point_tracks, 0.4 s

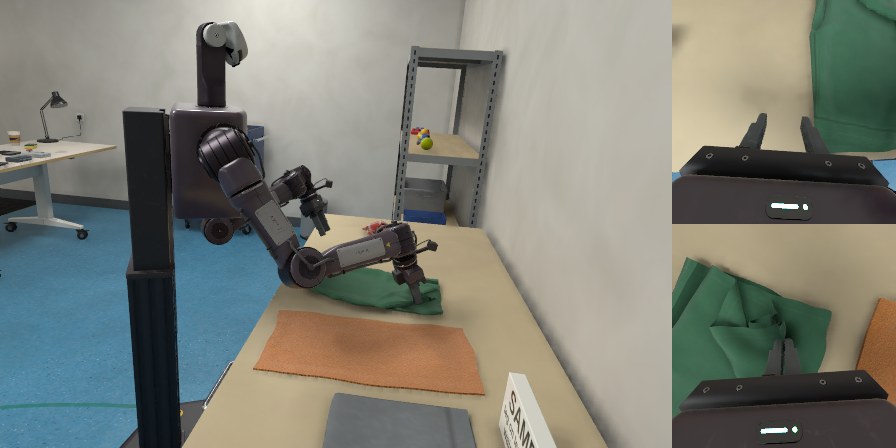R 238 219 1352, 32 87 38, 29 30 -91, 3. L -41 22 1644, 42 90 15, -25 27 -93, 48. Base. Camera 1417, 6 -95 -29
0: (405.7, 263.6, 1.305)
1: (414.5, 296.0, 1.362)
2: (418.0, 299.5, 1.341)
10: (309.2, 198.6, 1.626)
11: (320.8, 231.9, 1.612)
12: (326.1, 226.5, 1.675)
base: (0.000, 0.000, 0.000)

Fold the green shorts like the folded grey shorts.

0: (406.9, 260.9, 1.301)
1: (415.5, 293.5, 1.358)
2: (419.3, 297.1, 1.336)
10: (309.3, 198.7, 1.626)
11: (320.9, 232.0, 1.612)
12: (326.2, 226.5, 1.675)
